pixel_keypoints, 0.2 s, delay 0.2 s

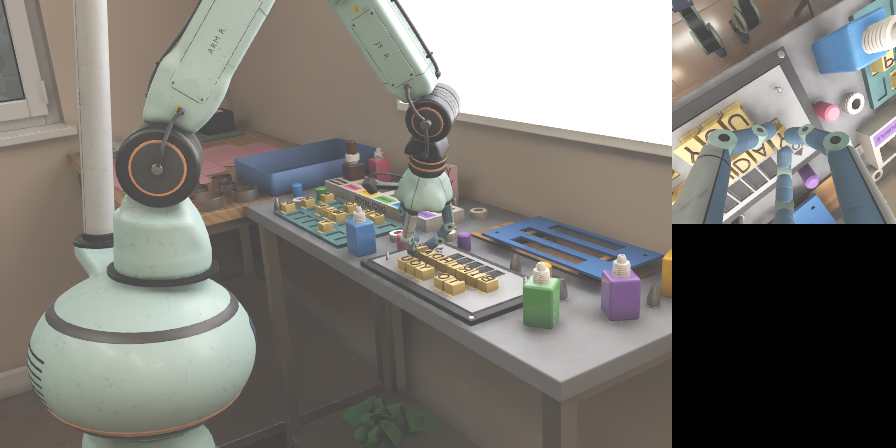R 142 32 1239, -3 81 59, 50 -50 71, 17, tips 0 -19 146, 8 4 142, -18 11 147. Base. Camera 471, -9 -95 -31

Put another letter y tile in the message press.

R590445495578533505582522496t500508497i499500499m509490495
